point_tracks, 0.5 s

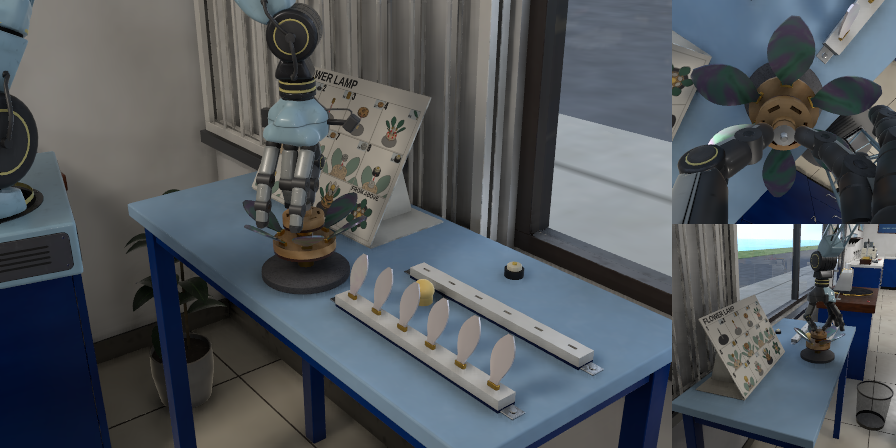R -57 -44 1341, 2 92 40, -35 38 -86, 21, tips 0 -23 176, 30 98 175, 0 21 178, -30 94 176. Base. Camera 640, -3 -92 -40
0: (298.3, 128.6, 1.293)
1: (306.0, 192.7, 1.358)
2: (296.6, 201.2, 1.323)
3: (0.000, -0.023, 0.176)
4: (0.030, 0.098, 0.175)
5: (0.000, 0.021, 0.178)
6: (-0.030, 0.094, 0.176)
base: (0.000, 0.000, 0.000)

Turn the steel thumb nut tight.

0: (298.9, 128.3, 1.292)
1: (296.8, 192.0, 1.360)
2: (306.9, 201.4, 1.320)
3: (0.000, -0.028, 0.176)
4: (0.030, 0.103, 0.173)
5: (0.000, 0.025, 0.178)
6: (-0.030, 0.098, 0.174)
